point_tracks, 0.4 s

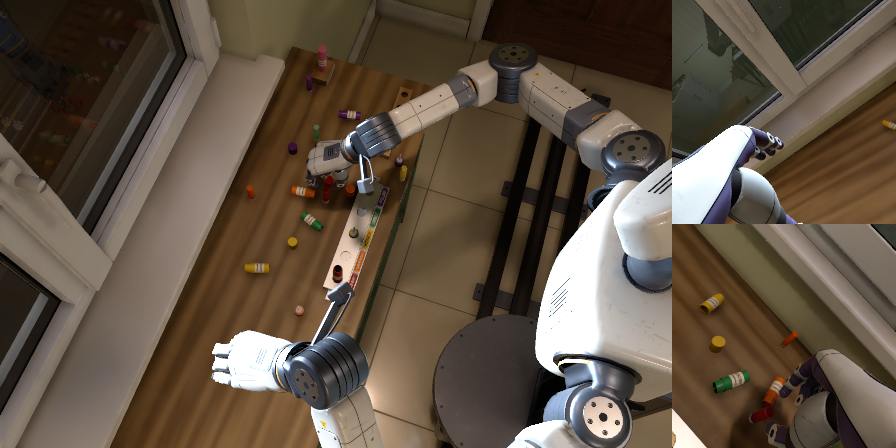R -23 -88 1458, 0 40 91, -100 -7 3, 17, tips 15 24 124, 15 69 125, 6 43 74, -10 40 66, -22 39 59. L -103 205 971, -1 40 92, 94 30 -13, 96, tips 15 12 123, 21 -106 124, 4 -106 125, -13 -107 122, -28 -104 102. Base. Camera 2144, 1 -40 -92
0: (324.1, 156.1, 1.349)
1: (333.2, 183.7, 1.458)
2: (316.4, 182.5, 1.459)
3: (0.015, 0.024, 0.124)
4: (0.015, 0.069, 0.125)
5: (0.006, 0.043, 0.074)
6: (-0.010, 0.040, 0.066)
7: (-0.022, 0.039, 0.059)
10: (256.8, 343.2, 0.862)
11: (302.2, 375.8, 0.964)
12: (228.6, 349.7, 0.979)
13: (0.015, 0.012, 0.123)
14: (0.021, -0.106, 0.124)
15: (0.004, -0.106, 0.125)
16: (-0.013, -0.107, 0.122)
17: (-0.028, -0.104, 0.102)
base: (0.000, 0.000, 0.000)

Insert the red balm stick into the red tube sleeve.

0: (323.9, 158.6, 1.358)
1: (332.7, 185.7, 1.468)
2: (316.4, 184.6, 1.469)
3: (0.015, 0.026, 0.124)
4: (0.015, 0.068, 0.125)
5: (0.006, 0.043, 0.075)
7: (-0.021, 0.039, 0.059)
10: (256.7, 343.3, 0.862)
11: (302.2, 375.8, 0.964)
12: (228.7, 349.8, 0.979)
